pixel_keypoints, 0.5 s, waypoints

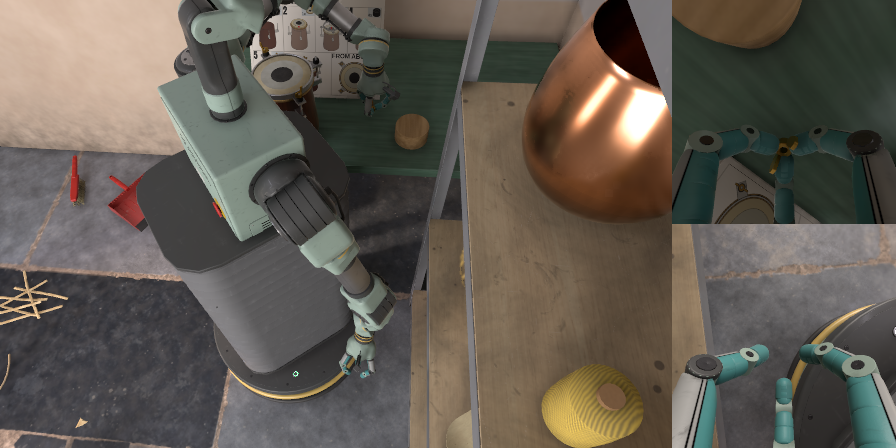R 66 463 1485, -11 81 57, -74 -45 50, 36, tips 0 -26 146, 22 13 147, -22 13 147. L 113 -353 1438, 5 53 85, -31 81 -49, 10, tips 0 14 131, 12 -7 132, -10 -5 130. Base. Camera 1839, -4 -53 -85

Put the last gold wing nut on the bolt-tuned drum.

R525677500527723498512705502t500500501i501500500m500500500 L531253455533305461527301457t500495497i490507492m507502496 B500500500
